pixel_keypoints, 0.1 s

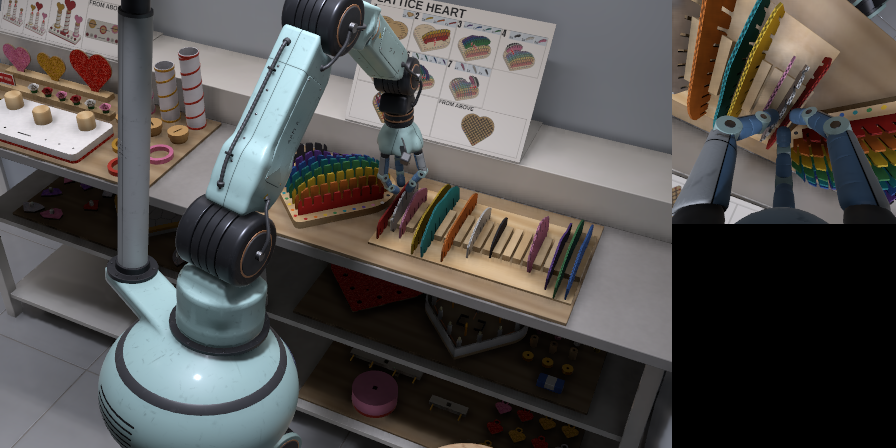R 138 -82 1776, 8 82 57, -89 -19 40, 16, tips 0 -16 147, 14 8 147, -14 8 147. Base. Camera 1906, 0 -79 -61

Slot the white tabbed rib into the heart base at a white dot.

R561373504570449505558446503t500500500i500500500m500500500 B500500500
